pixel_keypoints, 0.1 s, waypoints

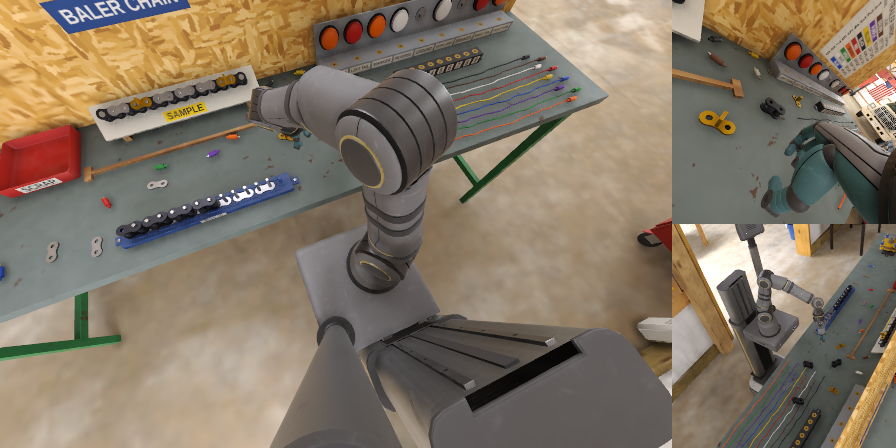R -86 -238 638, -1 37 93, 53 -78 32, 19, tips 14 17 91, 14 62 91, 6 36 62. Base. Camera 578, 0 -36 -93

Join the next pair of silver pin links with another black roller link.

R496305524490368520502355520t499499500i500500500m500500500 B500499500
